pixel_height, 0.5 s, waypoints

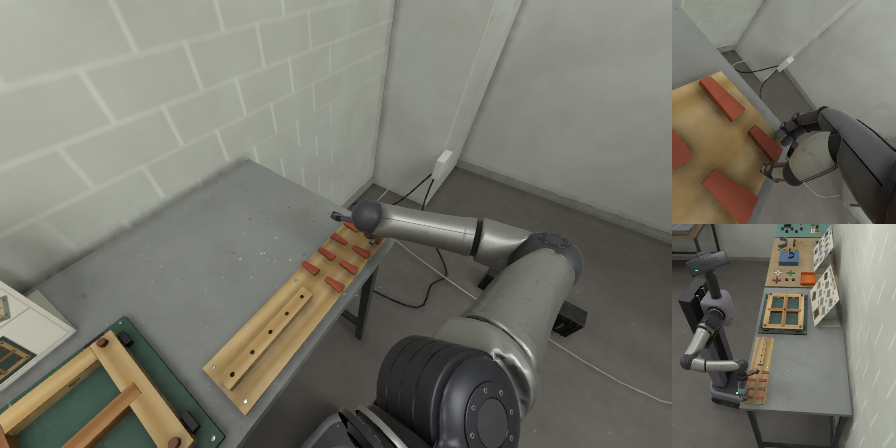R 113 568 457, 0 100 0, 60 0 80, 31, tips 12 17 105, 20 61 105, 5 61 105, -8 34 55. Base. Head -43 48. Camera 588, 0 74 67, 100 0 0

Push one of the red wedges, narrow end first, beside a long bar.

R376238016500499500490t500506500i500496500m500495500r500500500 B500500500
